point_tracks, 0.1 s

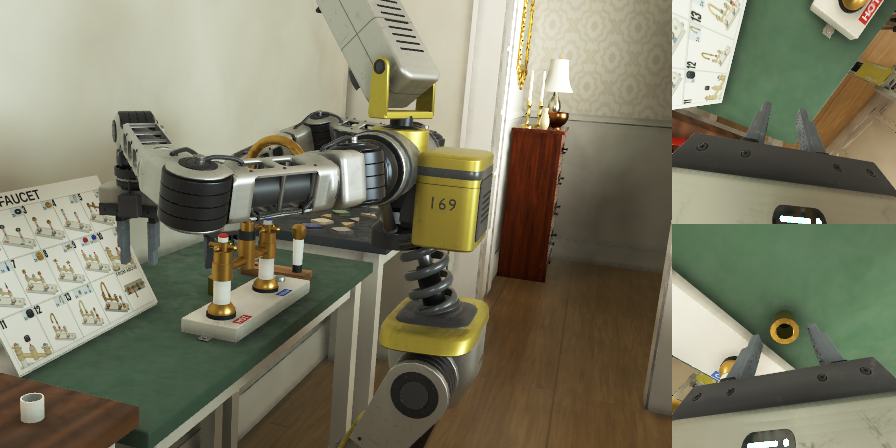R -268 97 1614, -6 98 20, -64 -20 74, 64. L -324 54 1177, -4 97 25, 100 6 -7, 35. Base. Camera 502, 6 -98 -20
0: (218.3, 214.1, 1.590)
1: (226.5, 270.6, 1.583)
2: (207.2, 261.6, 1.645)
10: (136.2, 184.5, 1.146)
11: (154.6, 256.8, 1.175)
12: (122.0, 254.7, 1.179)
base: (0.000, 0.000, 0.000)

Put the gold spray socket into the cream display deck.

0: (218.3, 213.9, 1.590)
1: (226.6, 270.4, 1.584)
2: (207.2, 261.5, 1.646)
10: (132.9, 190.1, 1.144)
11: (149.6, 263.6, 1.167)
12: (116.6, 261.2, 1.170)
